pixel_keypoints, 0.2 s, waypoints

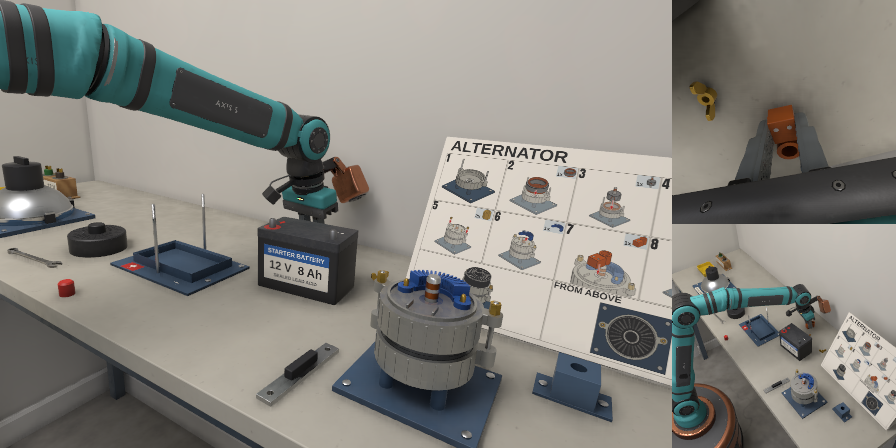R -47 37 890, 8 90 43, -78 -22 59, 23. Base. Camera 318, 5 -96 -29

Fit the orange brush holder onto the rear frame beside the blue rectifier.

R472413483482496491475493476 B500500500
